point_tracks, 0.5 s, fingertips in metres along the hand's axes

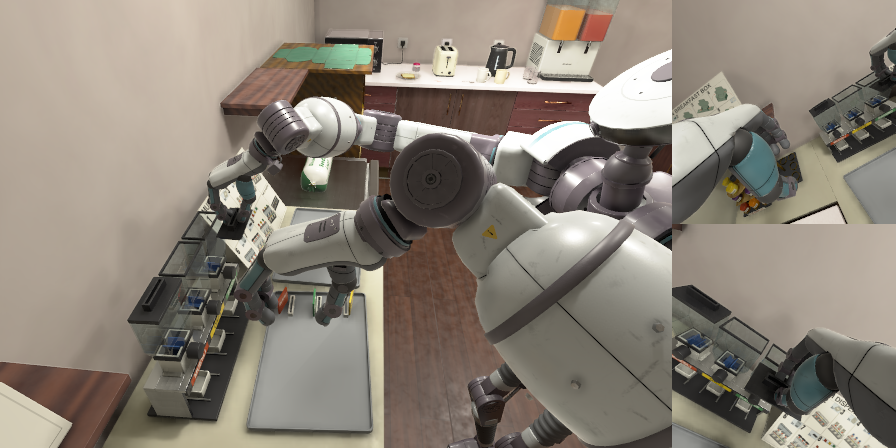R -240 -22 896, -7 78 62, -100 -9 -1, 9, tips 22 43 153, 33 72 154, 9 72 154. L -50 109 486, -17 79 59, 99 15 7, 50, tips 21 -23 153, 34 -93 154, 9 -93 154. Base. Camera 867, 1 -81 -59
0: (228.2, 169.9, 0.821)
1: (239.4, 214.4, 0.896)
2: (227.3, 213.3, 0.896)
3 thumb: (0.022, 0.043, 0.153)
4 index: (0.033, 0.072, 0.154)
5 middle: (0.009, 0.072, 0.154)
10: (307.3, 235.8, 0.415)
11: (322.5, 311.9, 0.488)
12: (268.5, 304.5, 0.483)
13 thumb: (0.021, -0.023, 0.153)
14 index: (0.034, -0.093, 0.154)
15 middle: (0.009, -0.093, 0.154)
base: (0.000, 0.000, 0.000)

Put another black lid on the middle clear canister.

0: (185.9, 184.0, 0.723)
1: (199.3, 231.8, 0.799)
2: (189.8, 230.9, 0.799)
3 thumb: (0.024, 0.065, 0.145)
4 index: (0.031, 0.062, 0.151)
5 middle: (0.008, 0.062, 0.150)
10: (307.5, 235.4, 0.415)
11: (322.5, 311.6, 0.488)
12: (268.5, 304.1, 0.482)
